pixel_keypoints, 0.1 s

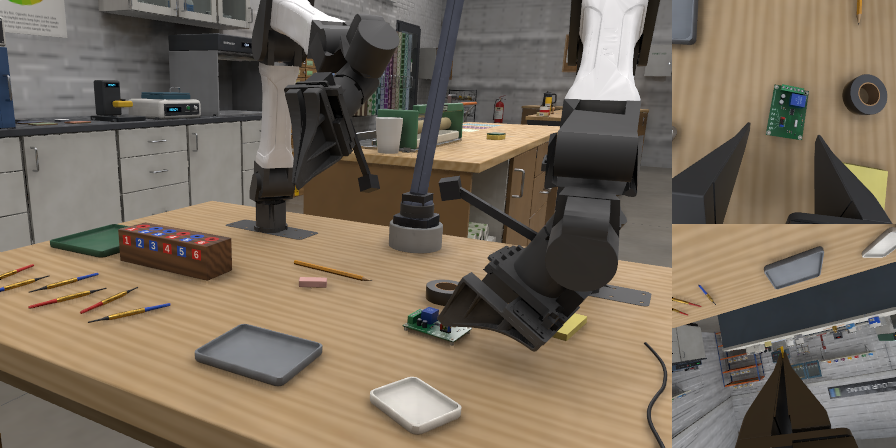R -46 -55 714, -49 63 -60, 83 11 -55, 1. L 149 96 664, -40 74 54, 63 -20 75, 75. Camera 293, 2 -97 -24

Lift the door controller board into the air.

R508360500459434498469435502 L681527523640616519607654525
